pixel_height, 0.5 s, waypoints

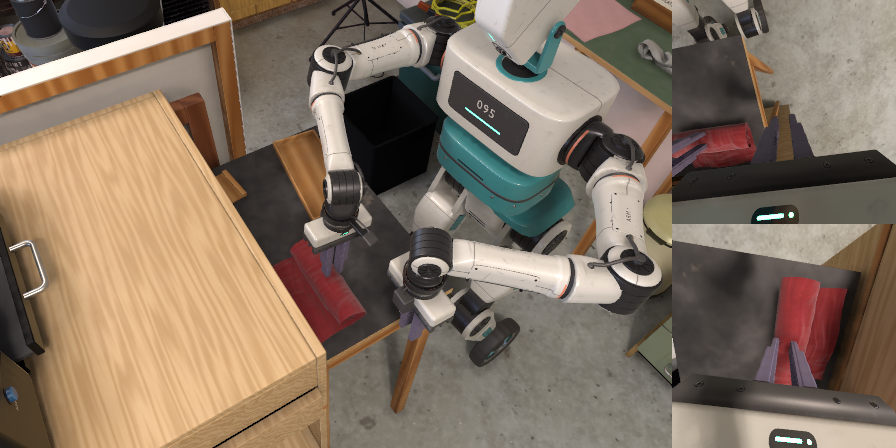R -2 1003 616, -8 100 -4, -86 -9 -49, 20. L 146 938 446, 0 100 0, 50 0 -87, 20. Base. Camera 1064, 0 81 59, 100 -1 0

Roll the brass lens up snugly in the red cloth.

R309278062500500500500 L409327126500500500500 B500500500
